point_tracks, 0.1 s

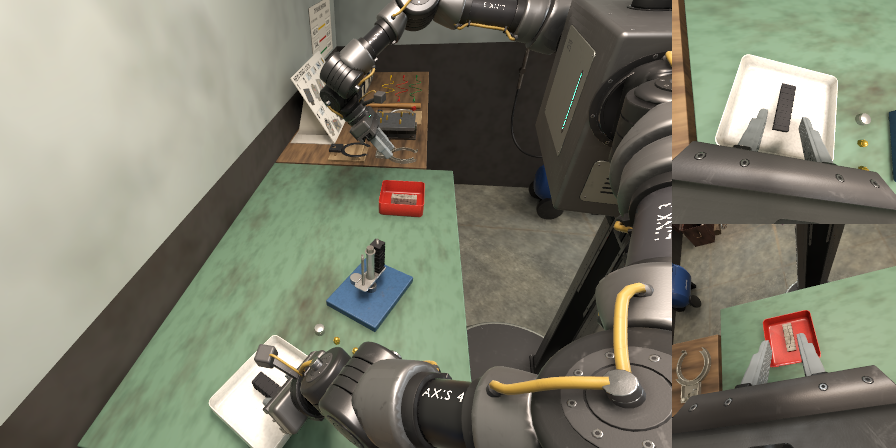R 147 -208 991, 68 65 34, -20 62 -76, 36. L -92 282 599, -47 39 79, 59 -53 61, 45. Camera 640, -7 -78 -62
0: (359.2, 116.7, 0.950)
1: (388.2, 144.4, 1.013)
2: (386.3, 153.6, 0.970)
10: (309.5, 388.5, 0.503)
11: (293.2, 374.7, 0.618)
12: (267.0, 405.8, 0.579)

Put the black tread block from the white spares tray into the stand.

0: (359.1, 116.7, 0.950)
1: (388.1, 144.4, 1.013)
2: (386.2, 153.6, 0.970)
10: (306.9, 393.2, 0.521)
11: (291.9, 378.8, 0.637)
12: (266.2, 409.0, 0.598)
